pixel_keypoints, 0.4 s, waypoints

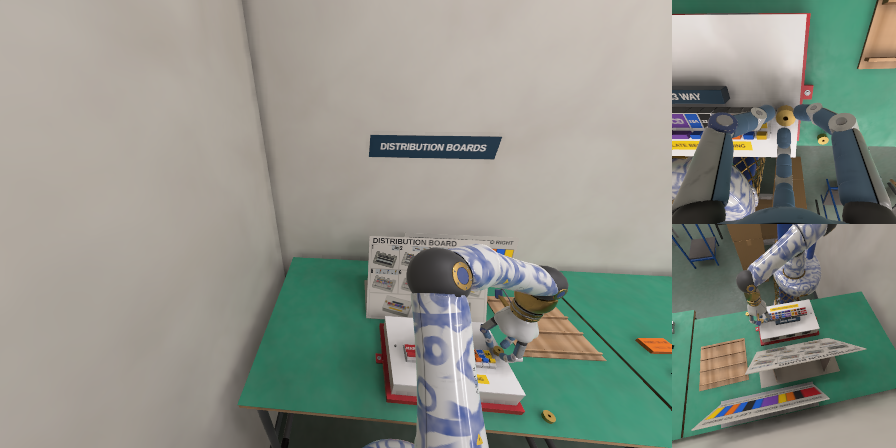R 456 344 627, -1 86 52, 82 30 -48, 26, tips 0 -21 147, 18 11 147, -18 10 147. Base. Camera 721, 0 -86 -51

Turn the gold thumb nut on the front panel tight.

R680642500657685474666679527t500499500i500500500m500500500 B500499500
